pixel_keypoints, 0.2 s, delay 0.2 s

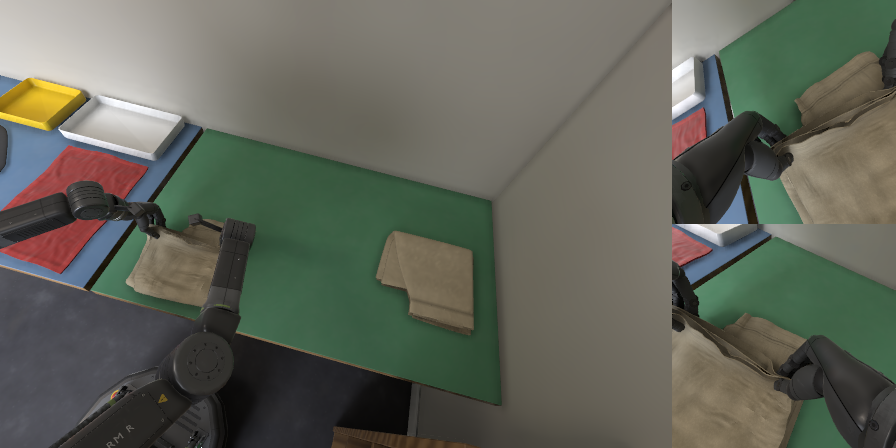R -330 72 912, -49 63 61, 6 -67 74, 0, tips 14 37 126, 19 52 126, 4 51 126, -13 48 122, -28 50 109. L -526 29 913, 3 76 65, -22 64 -74, 1, tips 16 -41 123, 21 -58 125, 4 -57 125, -13 -52 121, -28 -54 109. Base. Camera 885, 11 -53 -84

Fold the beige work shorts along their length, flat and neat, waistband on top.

R400495501388538500390526506t502500498i502510500m500506499r500509500l500509500 L305461501319517496327504508t499510502i500496500m500496500r500491500l500490500 B500500500
